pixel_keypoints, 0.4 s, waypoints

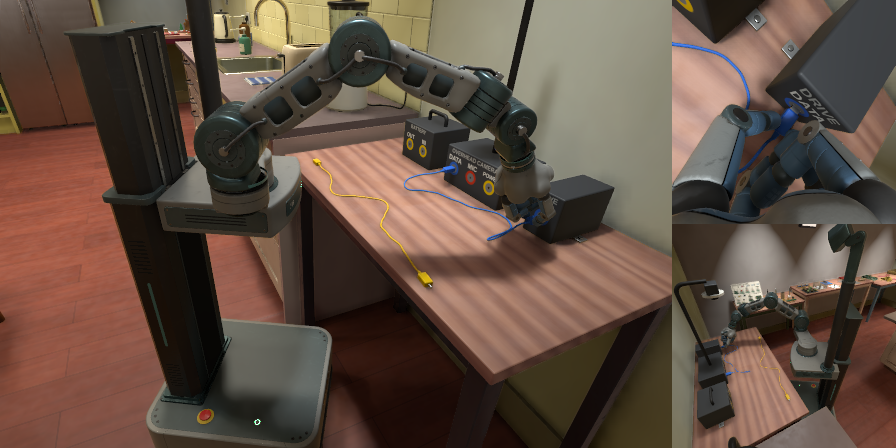R 421 -17 860, 46 63 63, 42 47 -78, 12, tips 0 -18 158, -23 0 94, 0 13 158, 16 0 122. Base. Camera 482, 1 -86 -51

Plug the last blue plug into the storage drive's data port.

R686427503691482497698489508t500506498i500500504m500490495r508500487 B500500500
